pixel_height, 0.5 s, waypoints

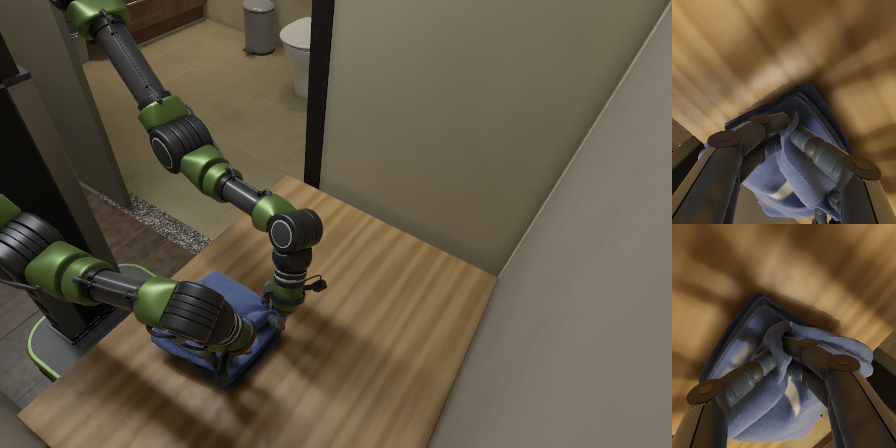R -155 804 385, -27 95 17, -96 -26 -12, 2, tips 0 -14 145, 12 4 148, -12 6 147. L -66 802 482, -27 95 17, 22 23 -95, 2, tips 0 14 145, 12 -4 148, -12 -6 148. Base. Camera 903, 7 73 68, 100 -9 0

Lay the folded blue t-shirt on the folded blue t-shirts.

R220354094506501514498t500513495i500487494m500488495 L272312095509496512498t500486494i500513494m500513494 B500500500
